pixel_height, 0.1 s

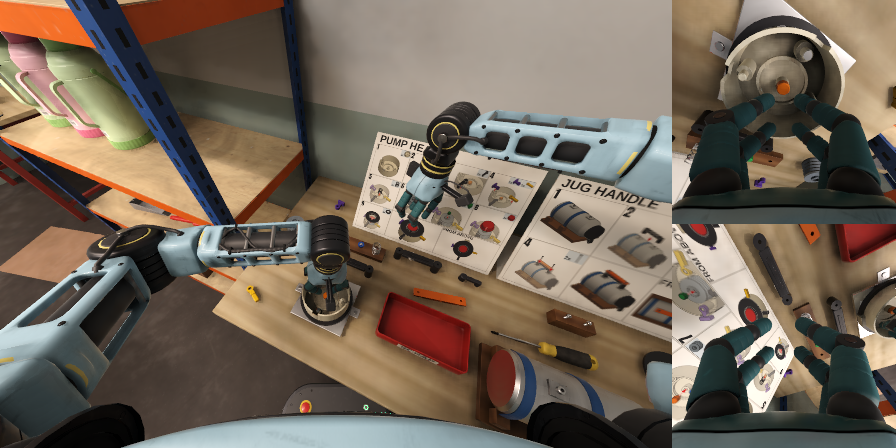R 191 412 370, -3 100 2, -78 -1 -63, 23, tips 19 -20 131, 19 19 131, -19 19 131, -19 -19 131. L -26 531 245, -7 99 12, -99 -6 -10, 19, tips 19 18 131, 19 -17 131, -19 -17 131, -19 17 131. Base. Camera 597, 0 77 63, 100 0 0

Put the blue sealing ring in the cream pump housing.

R401218165507478507501t500500499i500500500m500500500r500500500 L318270123498507499511t500506500i500493500m500493500r500507500 B500500500
